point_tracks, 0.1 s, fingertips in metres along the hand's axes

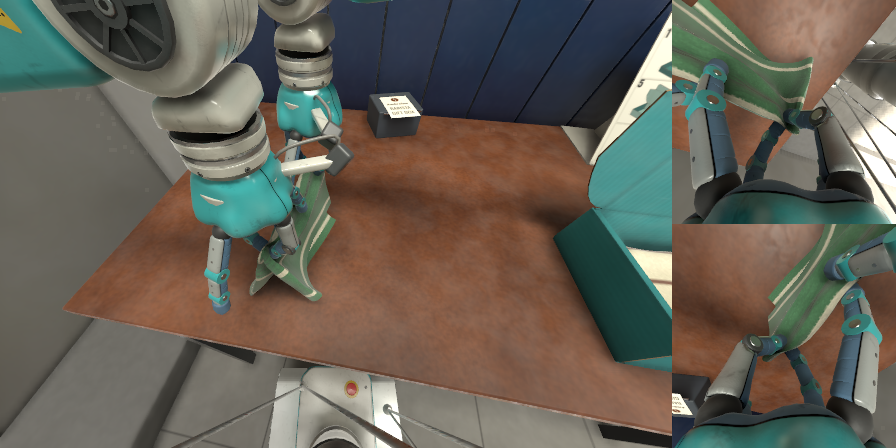R -35 -89 358, -1 60 80, -90 -35 26, 0, tips 0 -5 121, 76 0 122, 0 8 122, -75 0 122. L -81 29 268, -2 63 78, 90 36 -27, 0, tips 0 8 121, 76 0 122, 0 -6 119, -75 0 122. Base. Head 0 52. Camera 352, 0 -61 -79
0: (306.1, 85.1, 0.262)
1: (318.9, 169.1, 0.355)
2: (308.0, 165.5, 0.360)
3 thumb: (0.000, -0.005, 0.121)
4 index: (0.076, 0.000, 0.122)
5 middle: (0.000, 0.008, 0.122)
6 ring: (-0.075, 0.000, 0.122)
10: (233.0, 162.9, 0.174)
11: (273.9, 250.2, 0.265)
12: (260.1, 243.7, 0.270)
13 thumb: (0.000, 0.008, 0.121)
14 index: (0.076, 0.000, 0.122)
15 middle: (0.000, -0.006, 0.119)
16 ring: (-0.075, 0.000, 0.122)
base: (0.000, 0.000, 0.000)
head: (0.001, 0.908)

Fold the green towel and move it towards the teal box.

0: (313.0, 57.0, 0.245)
1: (324.9, 153.2, 0.338)
2: (313.7, 149.3, 0.343)
3 thumb: (0.000, 0.008, 0.113)
5 middle: (0.000, -0.013, 0.108)
10: (226.7, 126.4, 0.159)
11: (271.9, 232.5, 0.249)
12: (258.1, 225.4, 0.255)
13 thumb: (0.000, -0.003, 0.114)
15 middle: (0.000, 0.008, 0.110)
